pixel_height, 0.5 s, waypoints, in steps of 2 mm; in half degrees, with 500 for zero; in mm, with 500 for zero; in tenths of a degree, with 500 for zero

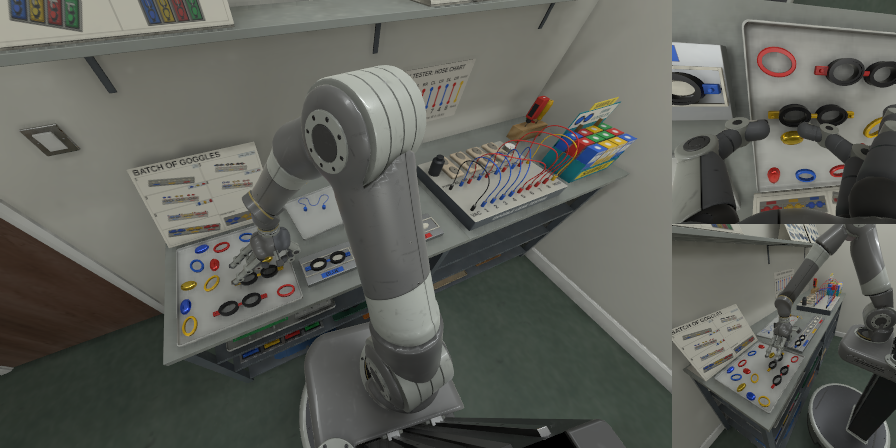R -202 702 392, -10 99 -5, -92 -11 -38, 34, tips 0 -30 158, 30 125 157, 0 27 161, -30 125 157. Base. Camera 1593, 0 78 62, 100 0 0

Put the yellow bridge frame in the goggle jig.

R255269435500500501501t500499500i500499501m500500500r500499501 B500500501
